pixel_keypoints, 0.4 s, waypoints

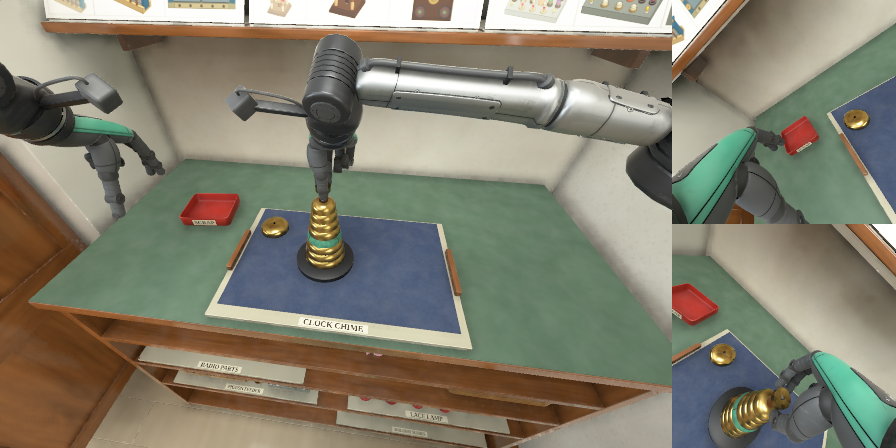R -23 -66 471, -1 74 67, -3 -67 74, 28, tips 15 26 124, 24 69 125, 6 69 125, -10 40 63, -21 39 57. L -325 -60 432, -2 74 67, 5 67 -74, 96, tips 15 12 123, 24 -105 124, 6 -106 125, -10 -40 66, -21 -39 60. Base. Camera 484, 1 -74 -68

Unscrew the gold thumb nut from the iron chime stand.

R484340494478449510491435483t501509498i500493498m500497499r500501502l500500502 L259332500t500500500i500500500m500500500r500500501l500500500 B500500500
